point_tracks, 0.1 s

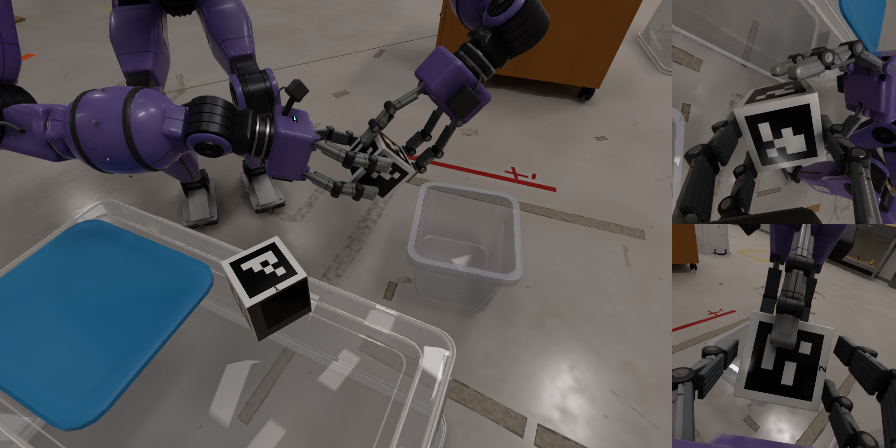R 52 -107 620, 93 13 34, 18 66 -73, 100. L 88 -124 622, -65 63 43, -74 -40 -54, 77. Camera 782, -2 -70 -71
0: (296.7, 143.9, 0.578)
1: (358.5, 140.2, 0.663)
2: (375.9, 179.5, 0.576)
10: (443.1, 92.4, 0.571)
11: (367.3, 133.3, 0.596)
12: (406.3, 162.7, 0.649)

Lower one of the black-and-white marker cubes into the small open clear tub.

0: (281.4, 141.6, 0.569)
1: (346.1, 138.1, 0.654)
2: (361.8, 177.7, 0.567)
10: (443.2, 92.2, 0.571)
11: (369.8, 135.0, 0.599)
12: (404.3, 161.0, 0.645)
